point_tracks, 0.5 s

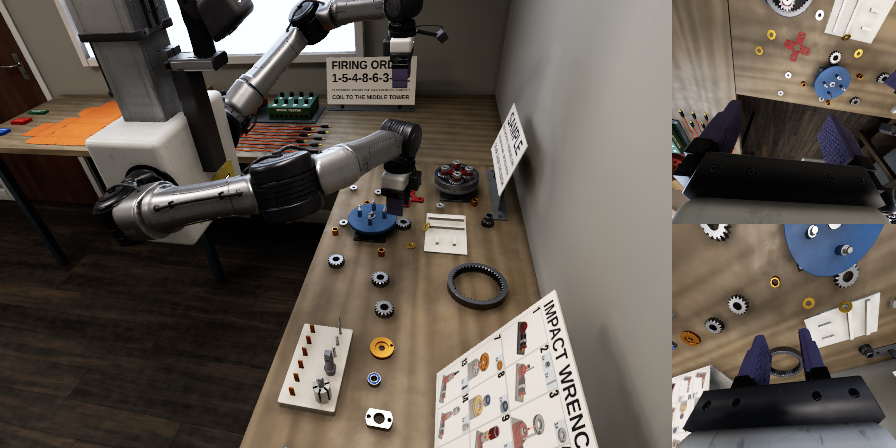R 149 -46 960, 7 79 61, 43 -57 70, 36. L 177 -397 1080, 8 79 61, -22 61 -76, 94. Base. Camera 727, -8 -79 -61
0: (398.5, 159.1, 0.887)
1: (393.4, 210.2, 0.940)
2: (401.1, 197.4, 0.980)
10: (401.6, 26.9, 1.007)
11: (398.6, 82.6, 1.036)
12: (402.6, 68.6, 1.123)
base: (0.000, 0.000, 0.000)

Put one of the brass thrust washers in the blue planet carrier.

0: (410.0, 190.5, 0.982)
1: (404.0, 234.9, 1.037)
2: (412.9, 222.9, 1.073)
10: (401.6, 26.8, 1.007)
11: (398.6, 82.6, 1.037)
12: (402.6, 68.6, 1.123)
